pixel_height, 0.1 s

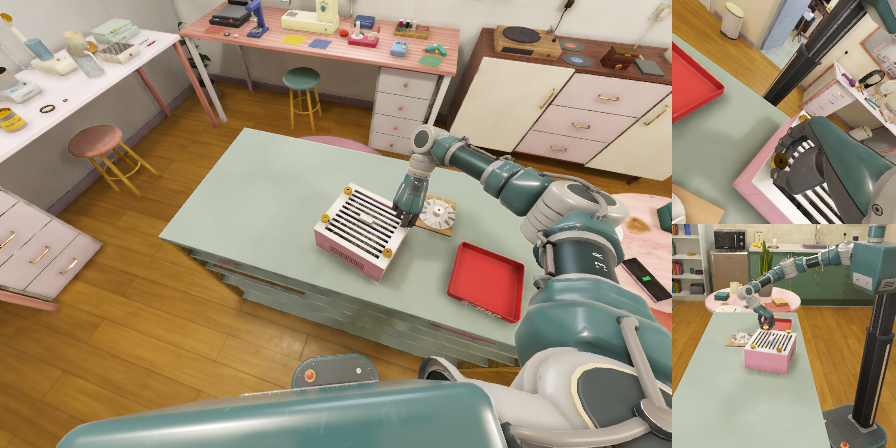R 207 594 385, -1 100 1, -34 0 -94, 19, tips 16 27 125, 24 61 126, 6 59 125, -10 43 57, -22 42 51. Base. Head -5 58. Camera 728, 0 85 53, 100 0 0

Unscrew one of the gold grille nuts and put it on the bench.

R407218134501473499485t500511498i499494498m500497499r500501499l500500500 B500500500 E501499
